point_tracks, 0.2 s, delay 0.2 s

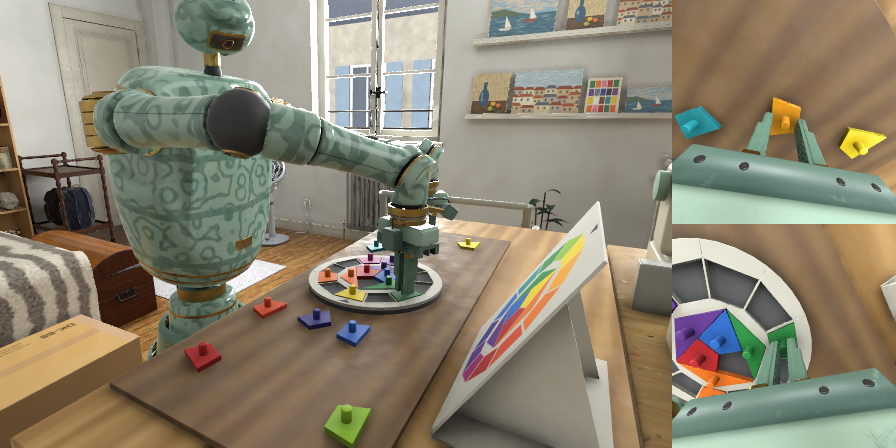R 126 113 736, 0 96 26, 54 22 -81, 11. L 226 36 1055, 0 97 25, 100 1 -4, 32. Base. Camera 1143, -1 -96 -26
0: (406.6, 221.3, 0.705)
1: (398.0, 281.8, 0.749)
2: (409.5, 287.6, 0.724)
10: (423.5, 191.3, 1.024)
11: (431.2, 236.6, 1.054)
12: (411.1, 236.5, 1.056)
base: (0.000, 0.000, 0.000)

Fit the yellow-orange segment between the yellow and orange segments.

0: (406.7, 222.0, 0.705)
1: (400.1, 283.5, 0.745)
2: (407.5, 287.2, 0.728)
10: (423.6, 193.5, 1.024)
11: (431.2, 238.8, 1.054)
12: (411.2, 238.6, 1.056)
